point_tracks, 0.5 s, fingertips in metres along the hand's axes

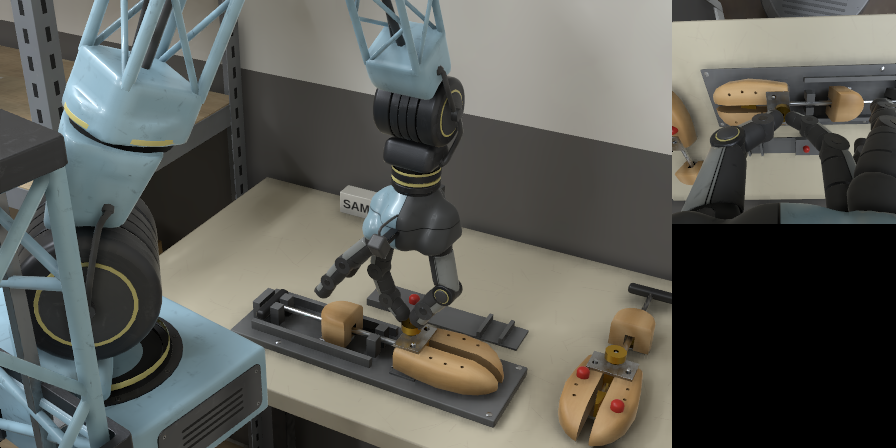R 96 108 1230, 0 88 48, -83 -27 49, 2, tips 0 -13 176, 30 114 165, 0 12 179, -30 115 165. Camera 795, -1 -87 -49
0: (413.0, 225.2, 1.172)
1: (416.9, 309.7, 1.224)
2: (402.3, 304.5, 1.235)
3 thumb: (0.000, -0.013, 0.176)
4 index: (0.030, 0.114, 0.165)
5 middle: (0.000, 0.012, 0.179)
6 ring: (-0.030, 0.115, 0.165)

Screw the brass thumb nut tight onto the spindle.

0: (413.9, 225.8, 1.173)
1: (410.6, 311.9, 1.222)
2: (410.4, 303.2, 1.240)
3 thumb: (0.000, 0.003, 0.168)
4 index: (0.030, 0.099, 0.175)
5 middle: (0.000, -0.015, 0.165)
6 ring: (-0.030, 0.100, 0.174)
